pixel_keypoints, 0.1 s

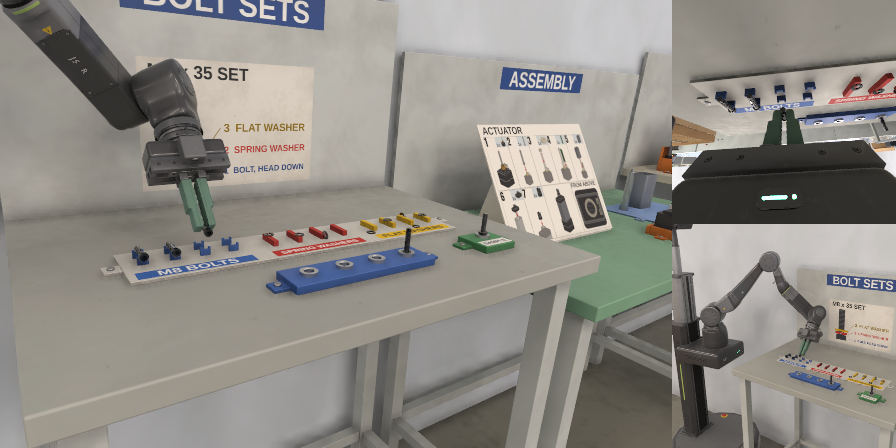R -186 -4 692, 33 90 -29, 83 -13 54, 6. Base. Camera 1116, 6 -96 -29

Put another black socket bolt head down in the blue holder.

R360359468371480493385478488
